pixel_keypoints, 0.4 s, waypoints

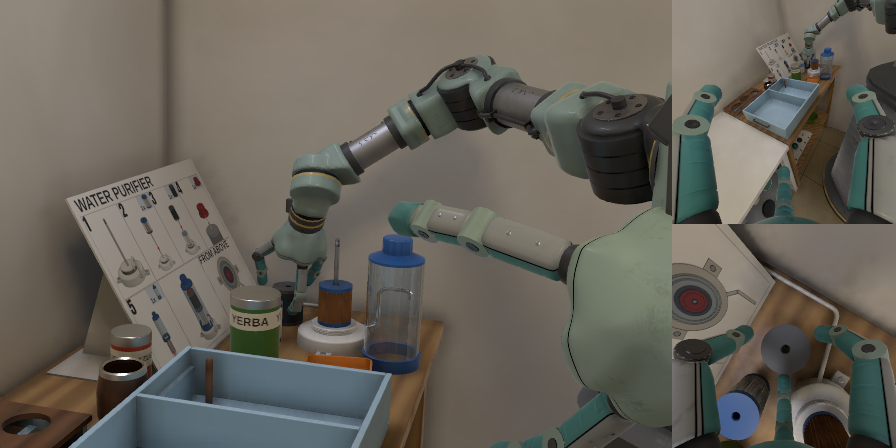R -84 112 1439, -22 77 60, 93 35 -10, 78, tips 0 -47 146, 40 23 146, -41 24 147. L 102 46 457, -38 6 92, 84 -40 37, 142, tips 0 82 147, 71 -41 147, -71 -41 147. Base. Camera 498, 4 -97 -22

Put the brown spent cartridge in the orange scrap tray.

R466418488433496484478519480t500503500i498499500m502499499 L846638499784535500565723499 B500500500
